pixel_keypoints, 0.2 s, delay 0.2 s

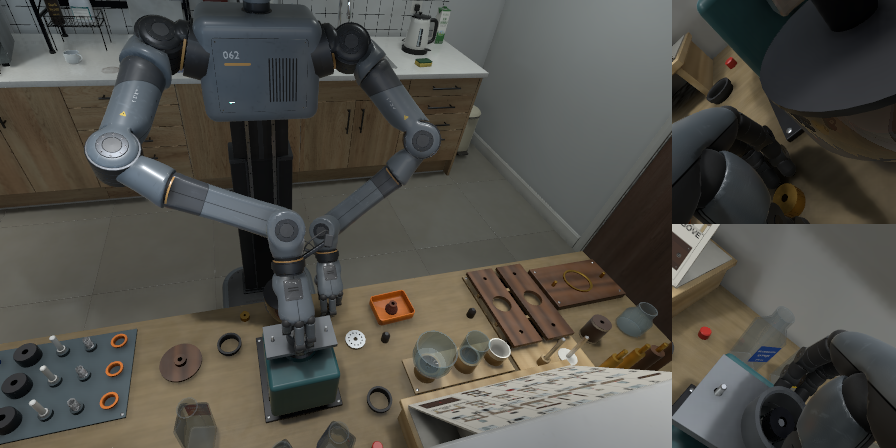R -74 219 785, -9 74 67, 24 67 -70, 51, tips 16 13 123, 27 80 125, 6 80 125, -14 43 56. L -35 228 1075, -8 74 67, -26 -67 70, 36, tips 17 -20 124, 26 -73 125, 6 -73 125, -13 -40 67. Base. Camera 915, 8 -73 -68

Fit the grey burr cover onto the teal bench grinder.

R466603500461632503467680497t500499500i500503500m500503500r500500500 L489578500486609495488626506t500491500i500509500m500510500r500500500 B500500500
